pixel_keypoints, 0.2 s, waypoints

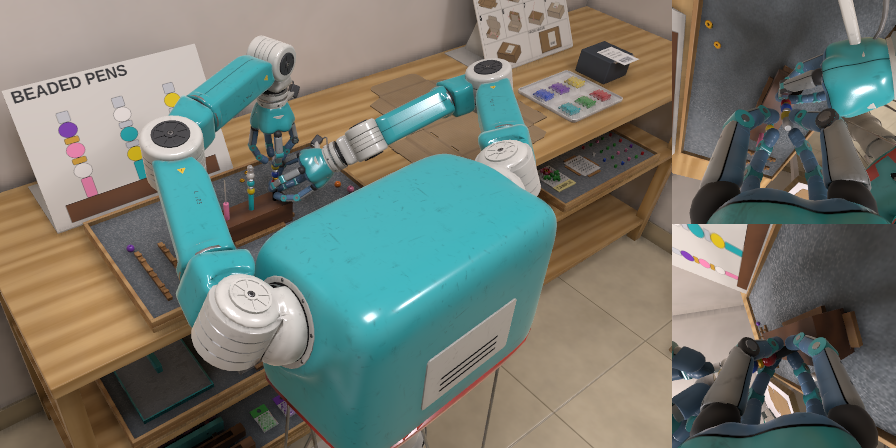R -124 -76 1362, -87 43 25, 42 90 -11, 11, tips 0 -10 123, 11 0 123, 0 14 124, -13 0 123. L -126 -135 1311, -4 76 65, 94 -19 29, 20, tips 0 17 123, 16 0 123, 0 -17 123, -17 0 123. Base. Camera 930, 6 -76 -65

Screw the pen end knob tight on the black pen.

R489406500438438499442451500t500507496i489502495m501488494r511502495 L436320501440392505433405495t500500500i499500500m500500500r500500500 B500500500
